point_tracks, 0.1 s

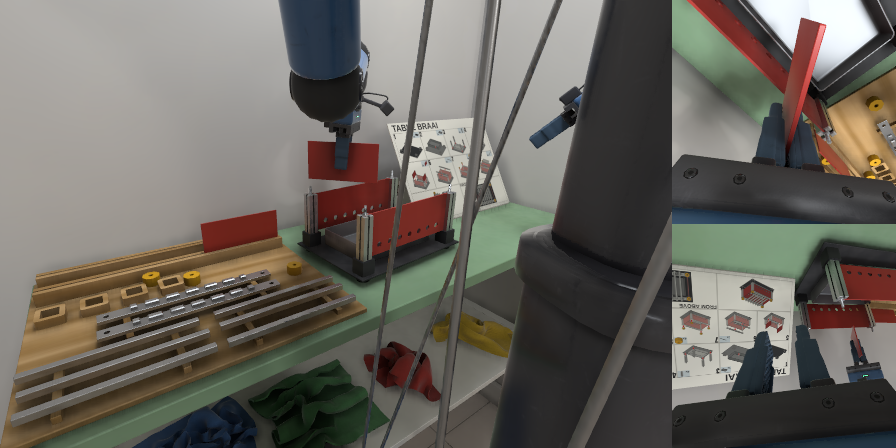R 452 -189 819, -62 54 57, -49 31 -82, 26. L 14 -141 851, -8 92 37, -27 34 -90, 7. Base. Camera 362, 0 -94 -35
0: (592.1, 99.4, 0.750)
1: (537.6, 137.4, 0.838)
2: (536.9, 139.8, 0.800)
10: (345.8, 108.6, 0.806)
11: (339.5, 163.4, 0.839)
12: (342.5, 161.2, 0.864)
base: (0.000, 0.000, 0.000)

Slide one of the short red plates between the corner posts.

0: (592.4, 99.3, 0.750)
1: (537.8, 137.3, 0.837)
2: (537.0, 139.7, 0.799)
10: (366.0, 106.7, 0.811)
11: (358.9, 160.9, 0.849)
12: (361.9, 159.4, 0.866)
